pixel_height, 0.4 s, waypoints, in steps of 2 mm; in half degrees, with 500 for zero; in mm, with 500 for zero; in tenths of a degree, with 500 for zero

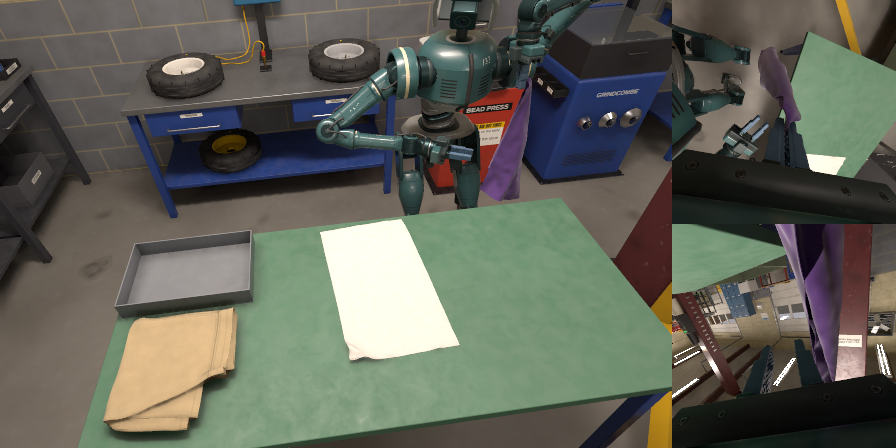R 422 841 1219, 93 -1 -38, 38 0 93, 28. L 546 600 1237, 4 99 -16, 21 -17 -96, 3. Base. Camera 1823, -3 69 73, 100 5 0

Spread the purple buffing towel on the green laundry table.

R473151490500496500500 L525083611501486503499 B500500500
